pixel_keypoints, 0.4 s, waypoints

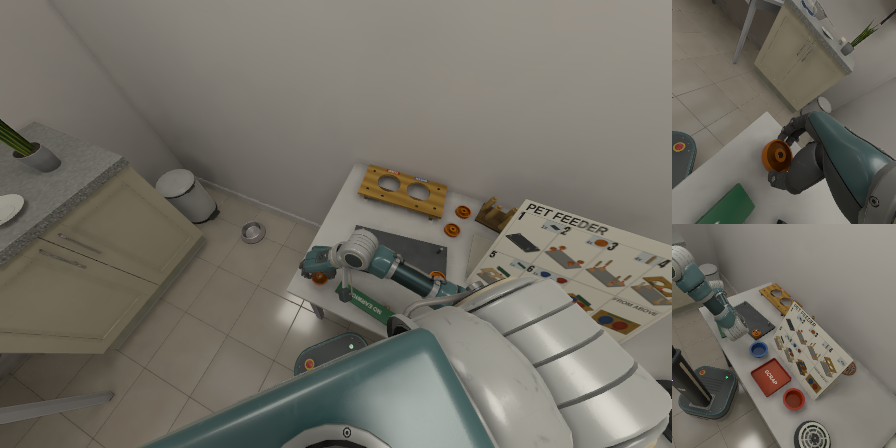R -51 155 685, 0 50 86, -99 -14 8, 46, tips 15 14 124, 24 75 125, 6 75 125, -10 41 58, -22 41 52. Base. Camera 725, 0 -50 -86

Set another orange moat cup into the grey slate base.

R510519488517548491500544489t501520497i499491499m500490498r500501499l500500499 B500500500
